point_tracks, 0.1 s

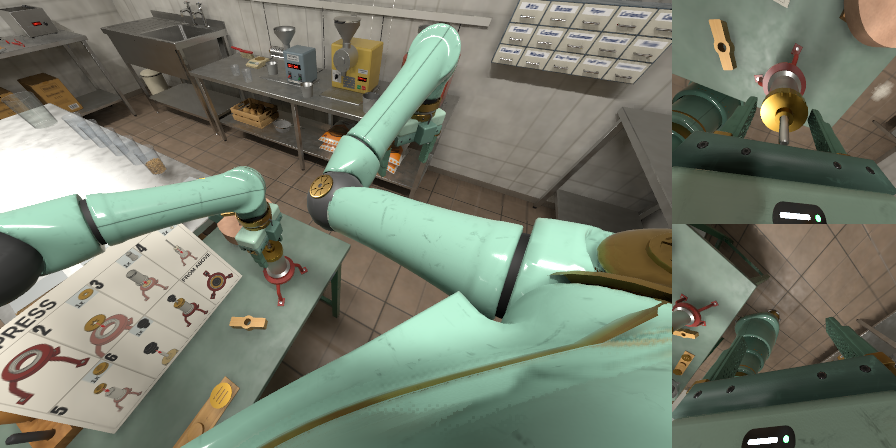R 162 -145 537, 0 62 79, 90 -34 27, 110. L -166 66 572, 1 62 78, 29 -75 59, 72. Base. Camera 682, 0 -62 -79
0: (416.8, 112.1, 0.443)
1: (379.5, 170.1, 0.520)
2: (423.9, 155.3, 0.555)
10: (256.3, 219.0, 0.478)
11: (277.8, 234.7, 0.599)
12: (261.2, 264.3, 0.545)
base: (0.000, 0.000, 0.000)

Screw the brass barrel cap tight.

0: (416.9, 112.1, 0.443)
1: (379.5, 170.1, 0.519)
2: (423.9, 155.3, 0.555)
10: (256.3, 218.9, 0.479)
11: (277.3, 235.6, 0.598)
12: (261.8, 263.1, 0.548)
